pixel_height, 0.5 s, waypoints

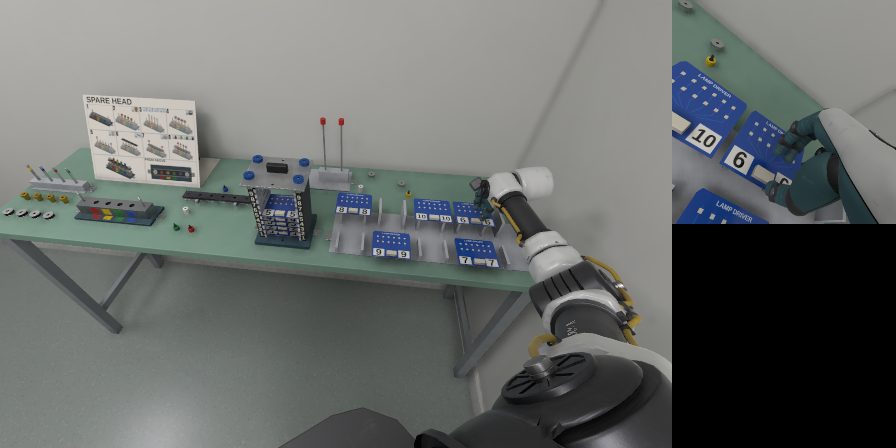R 419 604 642, 0 100 5, 12 -5 99, 28, tips 15 25 125, 24 68 126, 7 68 125, -10 40 66, -21 39 60. Base. Head -28 45. Camera 713, 0 71 70, 100 0 0

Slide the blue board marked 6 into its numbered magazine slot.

R476218080500500499501t500500500i500500500m500500500r500500500l500500500
